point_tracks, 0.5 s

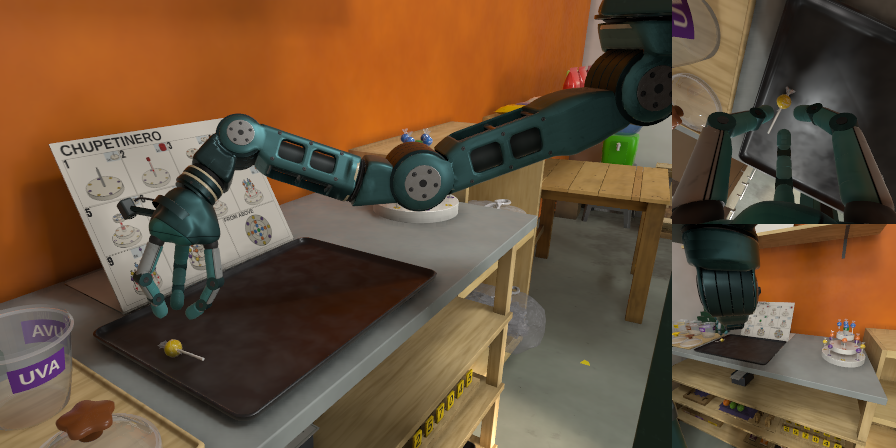R -219 111 721, -14 98 15, 68 -1 74, 28, tips 0 -23 153, 19 11 152, -19 11 153. Base. Camera 1237, -1 -94 -33
0: (185.2, 218.4, 0.704)
1: (160.2, 305.6, 0.704)
2: (191.8, 301.3, 0.739)
3: (0.000, -0.023, 0.153)
4: (0.019, 0.011, 0.152)
5: (-0.019, 0.011, 0.153)
base: (0.000, 0.000, 0.000)

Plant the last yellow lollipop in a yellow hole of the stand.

0: (185.8, 224.7, 0.707)
1: (161.0, 311.5, 0.707)
2: (192.2, 307.0, 0.742)
4: (0.019, 0.011, 0.153)
